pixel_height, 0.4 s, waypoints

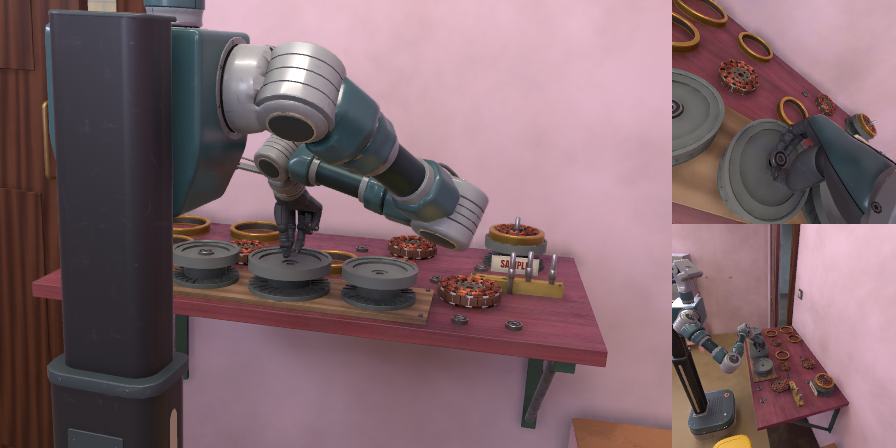R -71 386 1361, 0 100 0, 29 0 96, 23, tips 15 27 124, 23 65 125, 6 65 125, -10 42 56, -22 42 51. Base. Camera 478, 1 24 97, 100 -4 0

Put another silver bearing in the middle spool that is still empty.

R289254078500500500485t500510498i500496499m500494498r499500501l500500500 B500500500
